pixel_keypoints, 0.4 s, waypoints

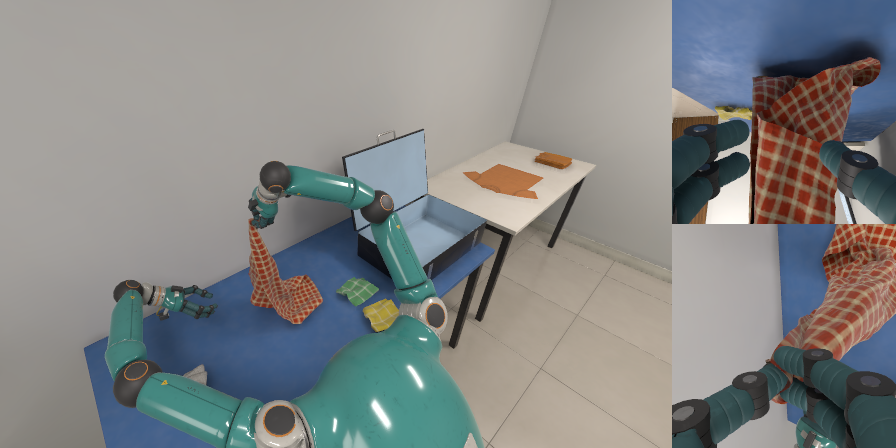R -229 -15 945, -37 40 83, 53 83 -17, 0, tips 0 -6 145, 12 2 146, -12 4 147. L -414 256 1055, 72 27 64, -45 -51 73, 44, tips 0 31 145, 12 -30 146, -12 -29 146. Base. Camera 1011, -1 -83 -56

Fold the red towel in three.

R430473449421501454425509452t500530479i500474484m500473483 L340594512376597509376621500t500500500i500499500m500500500 B500500500
